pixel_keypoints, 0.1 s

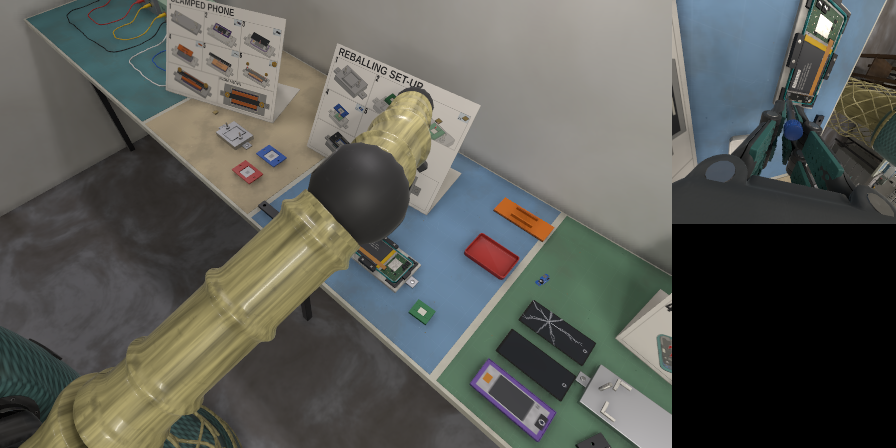R 92 -68 987, -32 79 52, -62 24 -75, 8. Base. Camera 856, -1 -58 -81

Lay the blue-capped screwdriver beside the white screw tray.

R549398483535460488531464494 B500500500
